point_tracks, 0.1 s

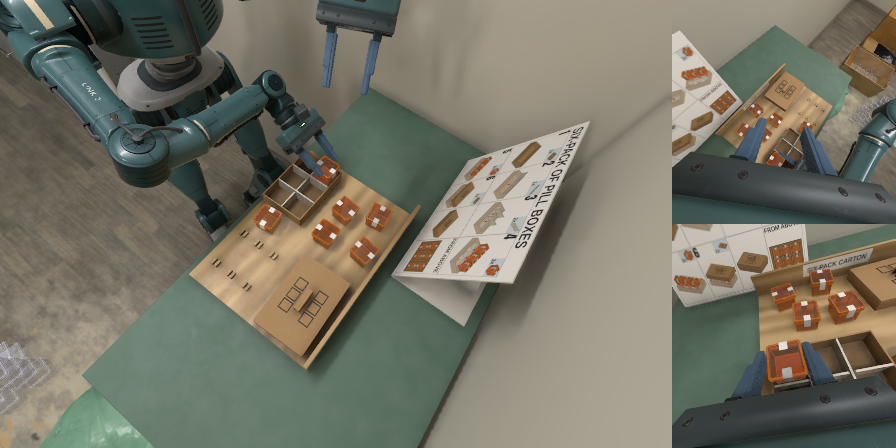R -25 -145 801, 59 71 38, -59 70 -40, 49. L 16 -218 512, -17 90 41, -98 -19 1, 48. Camera 739, 8 -43 -90
0: (293.0, 121.8, 0.756)
1: (333.2, 154.2, 0.815)
2: (316.1, 172.1, 0.787)
10: (360.8, -10.3, 0.463)
11: (323.4, 77.7, 0.512)
12: (366.7, 85.9, 0.512)

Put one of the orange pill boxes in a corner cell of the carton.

0: (292.9, 127.5, 0.772)
1: (331.3, 160.0, 0.829)
2: (316.8, 175.3, 0.805)
10: (360.7, -10.4, 0.463)
11: (323.4, 77.6, 0.512)
12: (366.7, 85.8, 0.512)
